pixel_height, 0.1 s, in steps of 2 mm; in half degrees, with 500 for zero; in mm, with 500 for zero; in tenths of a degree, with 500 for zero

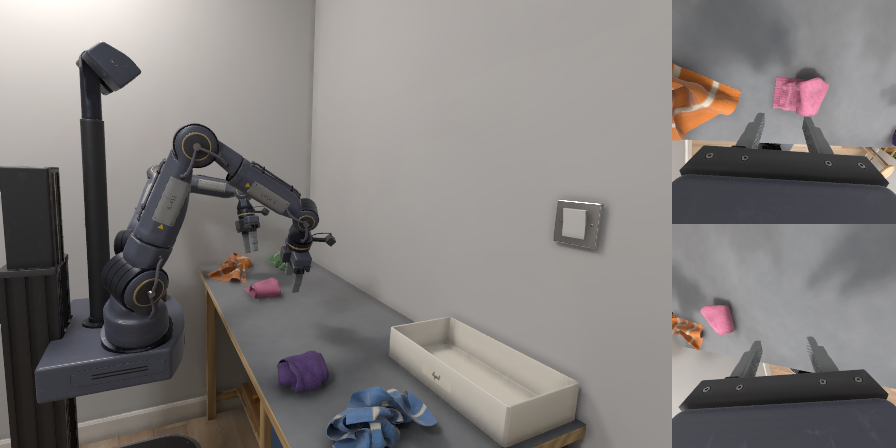R -114 324 1082, -17 90 39, 35 43 -83, 64. L -312 319 1449, 19 95 -24, 59 -31 -75, 55. Base. Camera 1231, 1 14 99, 100 -4 0

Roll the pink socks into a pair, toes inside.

R288276452500499499500 L250248456 B500500500
